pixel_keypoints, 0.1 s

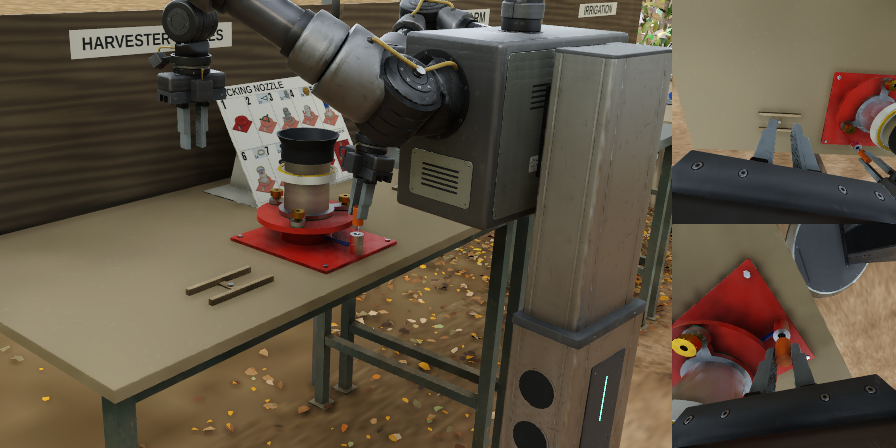R 44 -26 1518, -19 95 24, 50 30 -81, 20. L -254 -148 1374, -4 94 33, 76 -18 62, 20. Base. Camera 565, 3 -95 -33

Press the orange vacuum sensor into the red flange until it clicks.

R533396504518481498524486508 L356274500 B500500500
